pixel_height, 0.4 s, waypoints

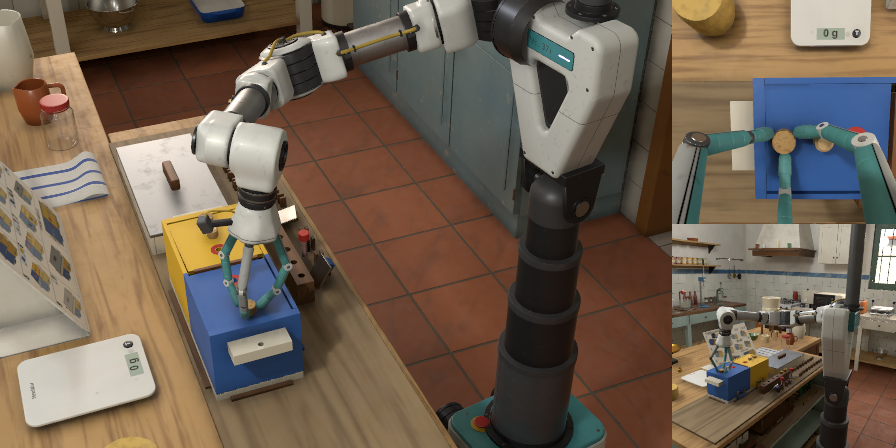R -164 1042 1255, -13 99 -5, 16 7 98, 28, tips 0 -21 198, 19 9 199, -16 11 197. Base. Camera 1212, -1 57 82, 100 2 0

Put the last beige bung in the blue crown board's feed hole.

R246289200500500500502t500498502i501502501m496500502
